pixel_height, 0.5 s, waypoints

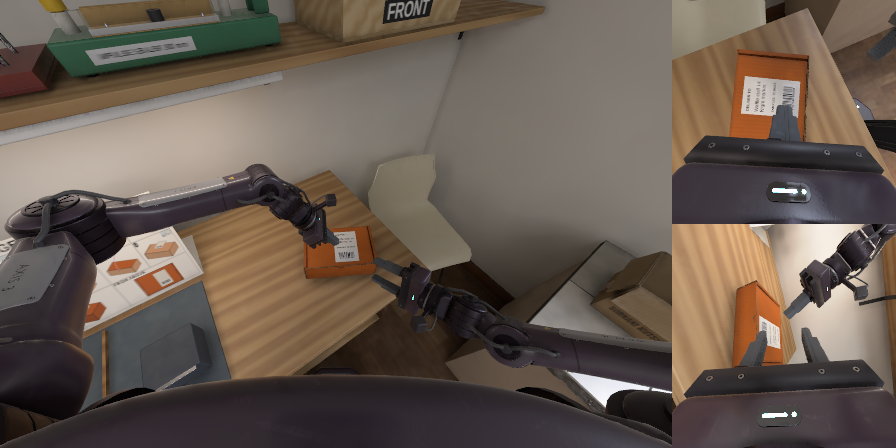R 108 528 263, -75 24 61, -3 -94 34, 50. L -5 559 377, 54 84 4, 8 0 -100, 0. Base. Head 0 52. Camera 705, 0 78 62, 100 0 0

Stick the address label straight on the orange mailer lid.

R376269178500500500511 L309228180500500500560 B500500500
